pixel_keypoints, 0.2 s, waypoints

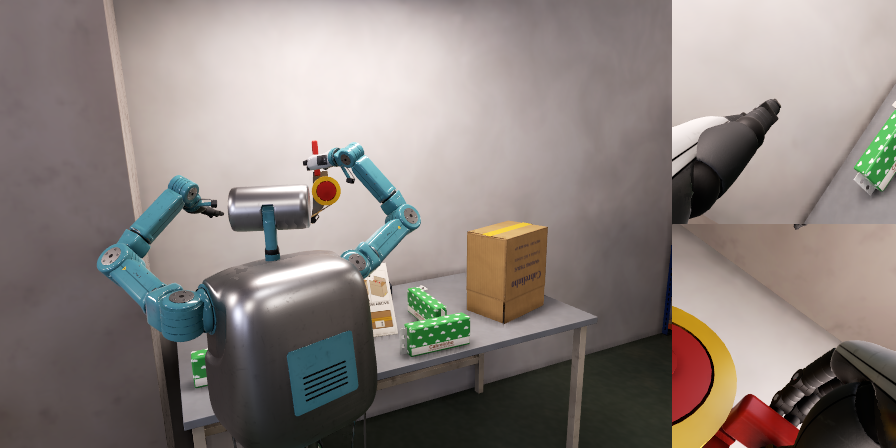R -75 -218 1693, -13 -4 99, -99 6 -12, 16, tips 15 28 124, 23 59 125, 6 60 125. L -431 30 1522, 4 91 41, 2 41 -91, 31, tips 56 -104 74, 27 -145 95, 4 -154 102. Base. Camera 1607, -5 -98 -21

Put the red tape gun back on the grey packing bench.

R477413500478415499472416501t498527490i499488495m499488495 L366462500t500500500i500500501 B500500500
